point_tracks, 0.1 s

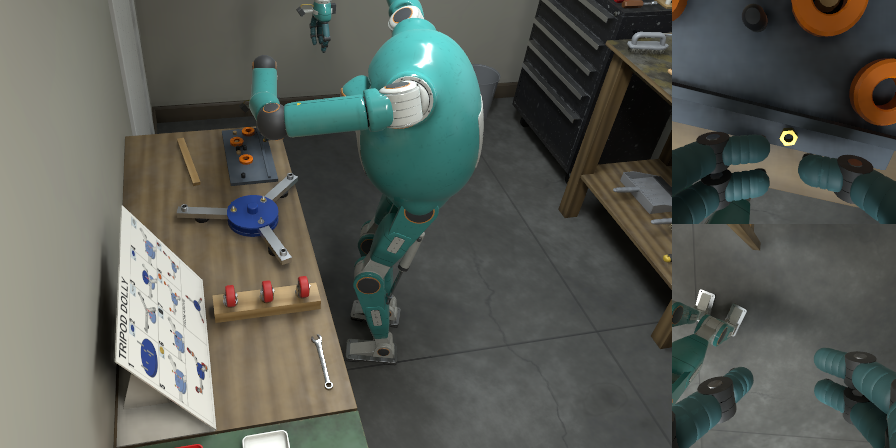R -51 -598 2163, -5 75 66, -35 -63 69, 40, tips 0 -29 145, 12 28 146, -12 28 146. L -216 -280 2055, -4 75 66, -41 -61 68, 16, tips 0 17 129, 12 -16 130, -12 -16 131. Base. Camera 1187, 5 -75 -66
0: (321.0, 7.7, 2.084)
1: (322.7, 46.7, 2.142)
2: (316.7, 38.9, 2.184)
3: (0.000, -0.029, 0.145)
4: (0.012, 0.028, 0.146)
5: (-0.012, 0.028, 0.146)
10: (265.2, 100.9, 1.976)
11: (264.5, 131.3, 2.067)
12: (268.3, 137.2, 2.042)
13: (0.000, 0.017, 0.129)
14: (0.012, -0.016, 0.130)
15: (-0.012, -0.016, 0.131)
base: (0.000, 0.000, 0.000)

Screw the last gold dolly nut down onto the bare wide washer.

4: (0.012, 0.027, 0.146)
10: (265.2, 101.4, 1.977)
11: (264.5, 131.8, 2.068)
12: (268.3, 137.8, 2.044)
15: (-0.012, -0.016, 0.130)
